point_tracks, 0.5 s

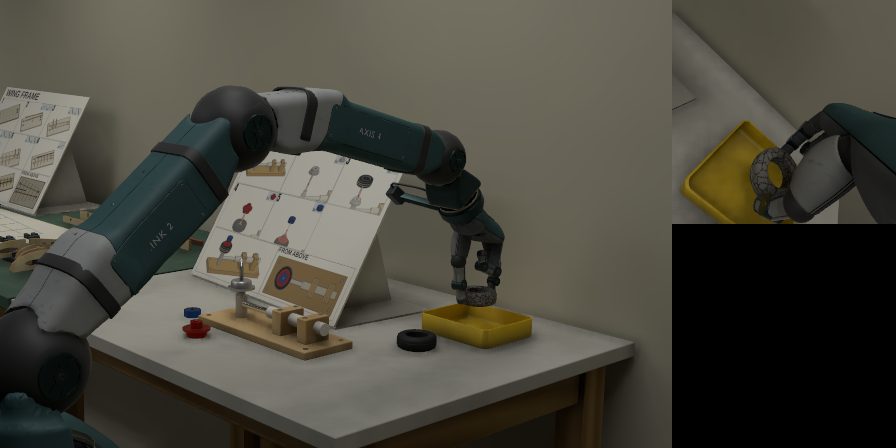R 207 98 1648, -2 98 18, 73 -11 67, 34, tips 15 14 124, 15 79 125, 6 45 63. Base. Camera 1314, 2 -98 -18
0: (479.2, 209.4, 1.626)
1: (464.0, 292.5, 1.630)
2: (487.5, 287.0, 1.666)
3: (0.015, 0.014, 0.124)
4: (0.015, 0.079, 0.125)
5: (0.006, 0.045, 0.063)
base: (0.000, 0.000, 0.000)

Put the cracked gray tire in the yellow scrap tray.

0: (479.9, 218.8, 1.632)
1: (468.3, 300.8, 1.641)
2: (485.1, 296.6, 1.667)
3: (0.015, 0.027, 0.122)
4: (0.016, 0.066, 0.123)
5: (0.006, 0.045, 0.062)
